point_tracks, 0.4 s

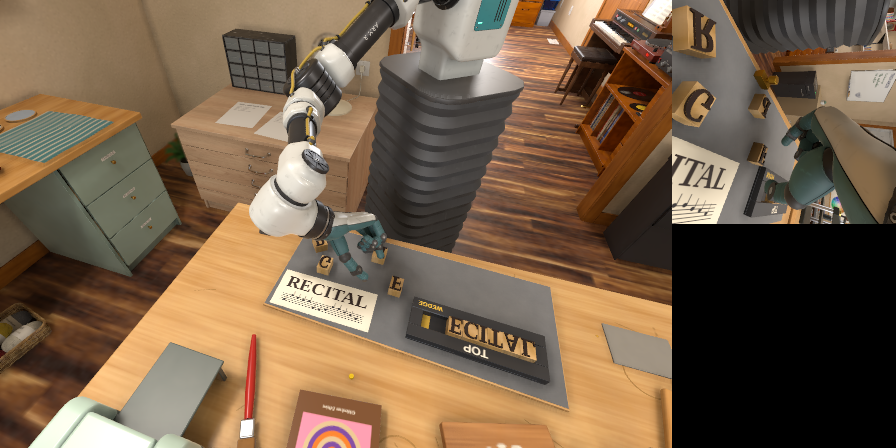R 67 74 598, 54 80 25, 55 -56 62, 31, tips 15 15 124, 15 79 125, 7 44 74, -10 40 66, -22 39 60. Base. Camera 559, 2 -71 -70
0: (336.3, 211.0, 0.568)
1: (363.6, 270.8, 0.582)
2: (376.5, 253.5, 0.614)
3: (0.015, 0.015, 0.124)
4: (0.015, 0.079, 0.125)
5: (0.007, 0.044, 0.074)
6: (-0.010, 0.040, 0.066)
7: (-0.022, 0.039, 0.060)
base: (0.000, 0.000, 0.000)

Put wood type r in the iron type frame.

0: (336.1, 210.5, 0.568)
1: (363.5, 270.3, 0.582)
2: (376.4, 253.0, 0.614)
4: (0.015, 0.078, 0.125)
6: (-0.010, 0.040, 0.065)
7: (-0.021, 0.039, 0.060)
base: (-0.033, 0.015, -0.175)
